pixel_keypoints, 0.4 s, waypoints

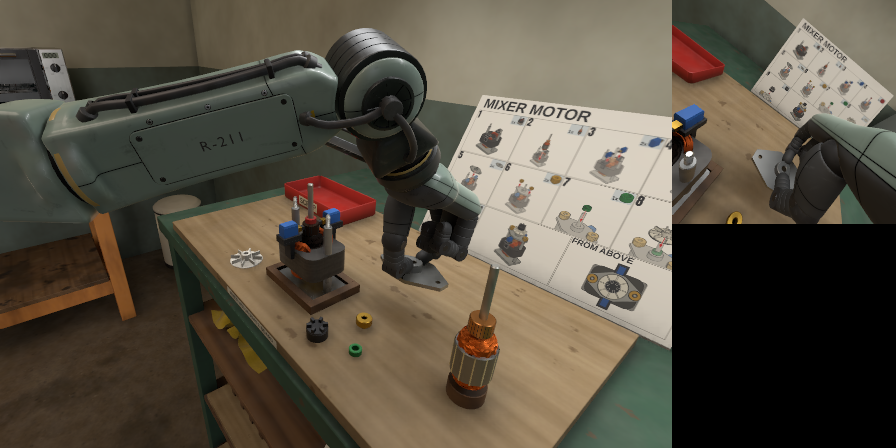R 104 60 481, -4 90 43, 78 -24 57, 7, tips 22 37 129, 25 72 131, 8 54 76, -13 52 68. Camera 350, 2 -90 -43

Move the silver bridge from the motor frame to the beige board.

R596509547579631548588623538t501510496i502490495m500500500r500500500
